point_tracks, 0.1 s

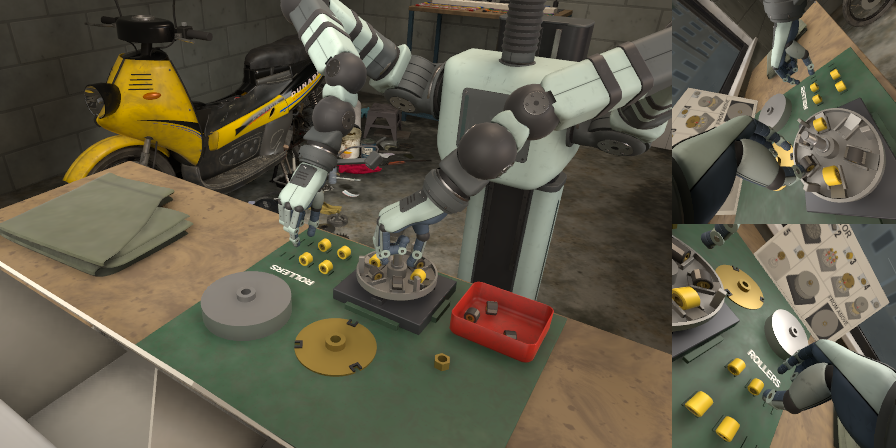R -53 19 891, -3 87 50, -57 39 -72, 16, tips 12 20 105, 13 59 105, 5 37 62, -9 33 55. L 89 50 770, -2 87 50, 100 6 -6, 14, tips 13 -20 104, 13 -58 105, 5 -36 62, -9 -34 55. Base. Camera 519, 1 -87 -49
0: (303.1, 168.4, 0.832)
1: (309.5, 230.2, 0.904)
2: (296.4, 238.9, 0.878)
3: (0.012, 0.020, 0.105)
4: (0.013, 0.059, 0.105)
5: (0.005, 0.037, 0.062)
6: (-0.009, 0.033, 0.055)
10: (403.9, 182.4, 0.710)
11: (408.9, 258.6, 0.769)
12: (385.0, 257.2, 0.771)
13: (0.013, -0.020, 0.104)
14: (0.013, -0.058, 0.105)
15: (0.005, -0.036, 0.062)
16: (-0.009, -0.034, 0.055)
base: (0.000, 0.000, 0.000)

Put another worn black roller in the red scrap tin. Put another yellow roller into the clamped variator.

0: (303.7, 168.5, 0.831)
1: (310.1, 230.4, 0.903)
2: (297.1, 239.1, 0.878)
4: (0.012, 0.058, 0.105)
10: (405.3, 183.1, 0.710)
11: (410.3, 259.3, 0.768)
12: (386.3, 257.9, 0.770)
